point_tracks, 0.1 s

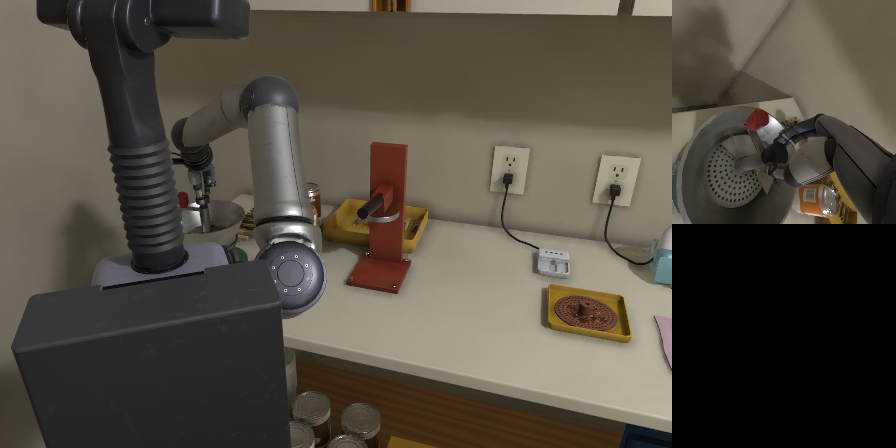R -305 -59 1241, 2 90 44, -5 -43 90, 23, tips 11 22 104, 20 57 105, 5 58 105, -9 34 51. Base. Camera 671, -2 -90 -44
0: (194.4, 146.4, 1.189)
1: (199.5, 200.8, 1.222)
2: (202.8, 193.4, 1.261)
3: (0.011, 0.022, 0.104)
4: (0.020, 0.057, 0.105)
5: (0.005, 0.058, 0.105)
6: (-0.009, 0.034, 0.051)
base: (0.000, 0.000, 0.000)

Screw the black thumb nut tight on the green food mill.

0: (194.1, 146.0, 1.188)
1: (197.7, 199.0, 1.229)
2: (204.3, 194.2, 1.253)
3: (0.016, 0.052, 0.091)
4: (0.017, 0.039, 0.099)
5: (0.005, 0.042, 0.099)
